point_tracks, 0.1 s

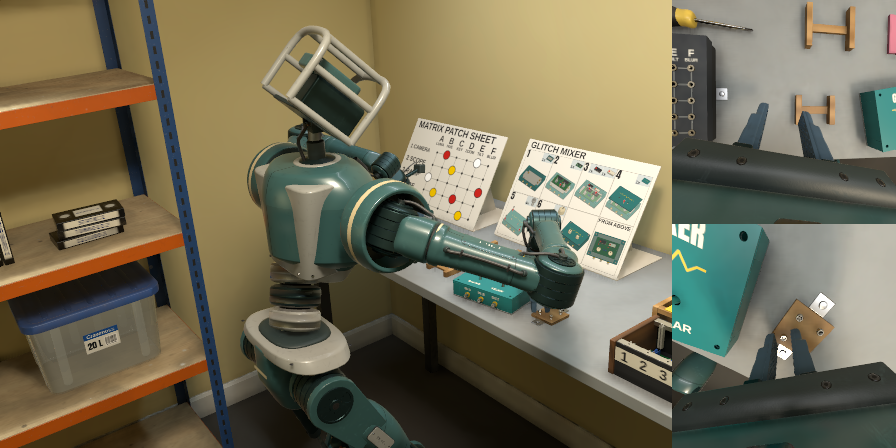R 473 190 1585, 8 92 39, 98 -2 -17, 19. L 236 2 1882, 51 72 47, 37 31 -88, 40. Base. Camera 828, -9 -93 -37
0: (541.2, 258.5, 1.539)
1: (530.8, 305.1, 1.589)
2: (548.1, 305.2, 1.582)
10: (400.6, 191.0, 1.826)
11: (426.1, 227.1, 1.856)
12: (415.7, 220.4, 1.908)
base: (0.000, 0.000, 0.000)

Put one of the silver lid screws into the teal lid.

0: (540.9, 259.8, 1.540)
1: (530.6, 306.3, 1.590)
2: (547.9, 306.4, 1.583)
10: (400.6, 191.0, 1.826)
11: (426.1, 227.0, 1.856)
12: (415.7, 220.4, 1.908)
